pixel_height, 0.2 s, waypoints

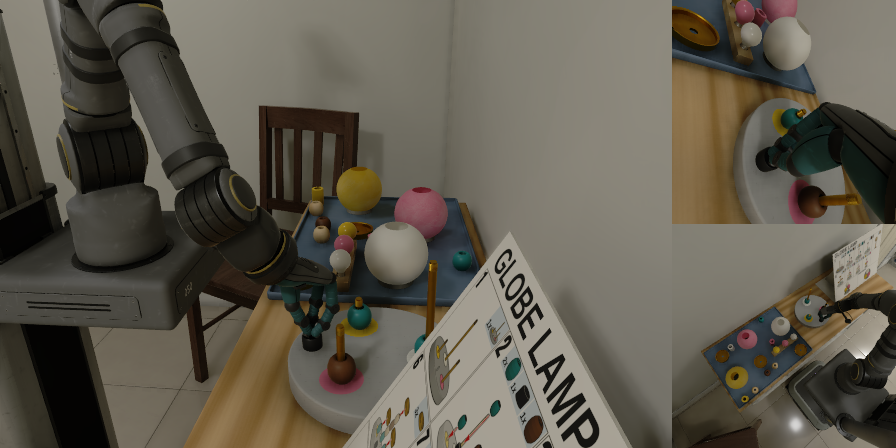R -41 353 529, 0 100 0, 83 0 56, 0, tips 12 35 104, 17 41 105, 4 41 104. Base. Camera 410, -1 38 93, 100 3 0

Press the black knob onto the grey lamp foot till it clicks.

R309325058500500500500t501510497i499494498m500499499 B500500500
